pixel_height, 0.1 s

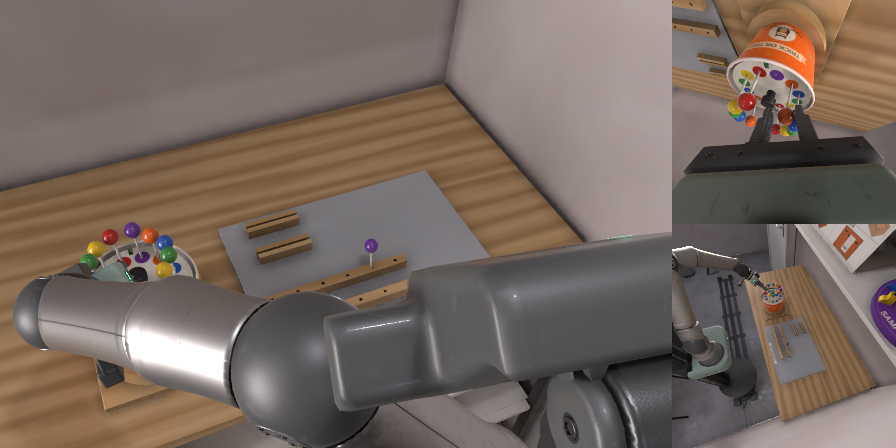R -284 740 540, -7 75 65, -85 30 -44, 31. Camera 944, 2 74 67, 100 -3 0

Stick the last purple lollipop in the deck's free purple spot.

R106293216499501500500
